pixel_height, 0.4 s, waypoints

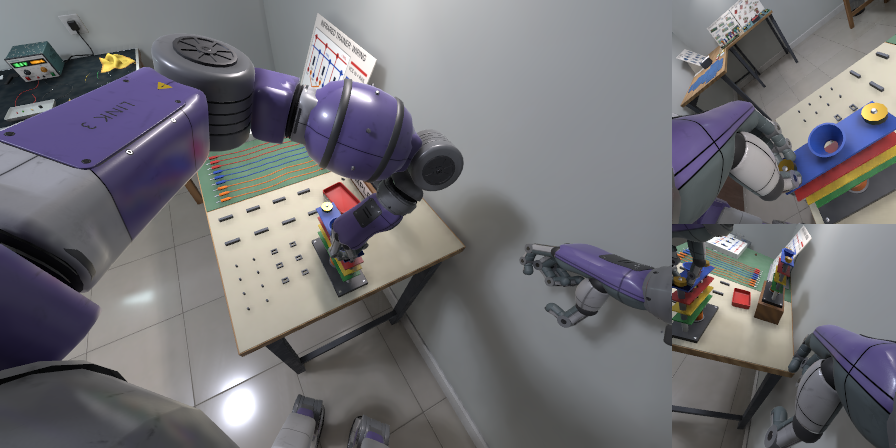R 320 402 152, -17 98 -2, -16 0 99, 30, tips 16 16 107, 16 78 108, 6 44 74, -10 40 66. L 31 438 253, 0 100 0, 91 0 42, 13, tips 20 -32 124, 24 -59 124, 6 -61 125, -10 -43 55. Base. Camera 605, 0 82 58, 100 0 0

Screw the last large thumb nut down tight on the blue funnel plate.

R534290202500500500501t499500500i500500500m500500500r500500500 L351247167500501500501t500501500i500499500m500499500r500500500 B500500500
